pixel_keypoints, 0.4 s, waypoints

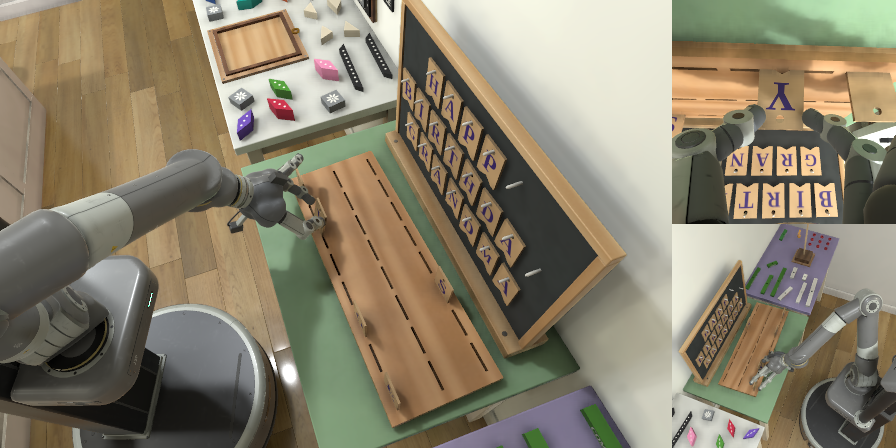R -53 -30 925, 67 15 73, -36 -79 49, 39, tips 0 -32 176, 30 124 157, 0 30 178, -30 123 159. Base. Camera 851, -8 -53 -85

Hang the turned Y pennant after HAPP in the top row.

R431462500479491503471465497t500506500i500500500m500494500r500503498 B500500500
